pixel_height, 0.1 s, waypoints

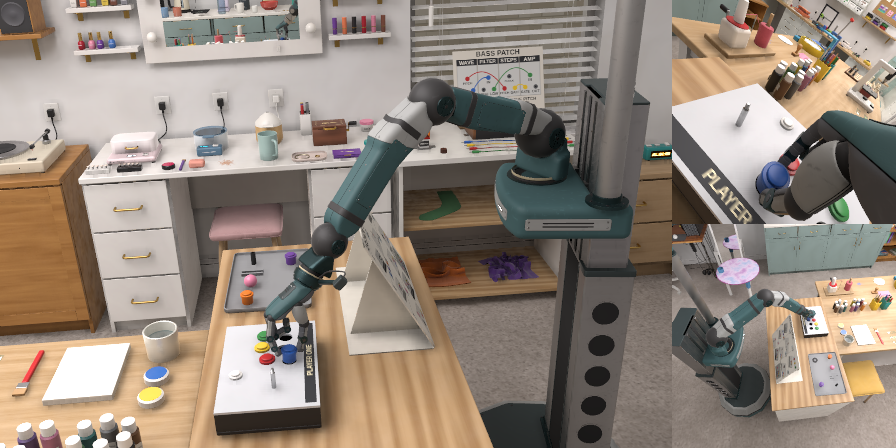R -135 812 1204, 5 98 -17, -96 0 -29, 17, tips 15 24 125, 15 68 125, 7 45 62. Base. Camera 899, -2 41 91, 100 5 0

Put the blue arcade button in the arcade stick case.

R288349081500500500485t501508499i501493498m500500500 B500500500
